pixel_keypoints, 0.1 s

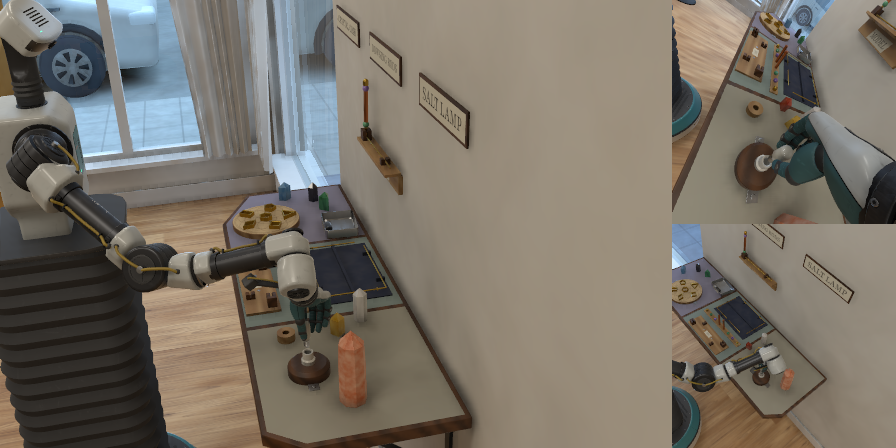R -67 230 1651, 4 89 44, 15 -45 88, 15, tips 16 31 125, 21 63 126, 4 60 125, -13 56 122, -27 57 110. Base. Camera 1049, -4 -89 -44

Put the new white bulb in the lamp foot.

R465586500468660504469653496t501509498i500494498m500497499r500500500l500500500 B500500500
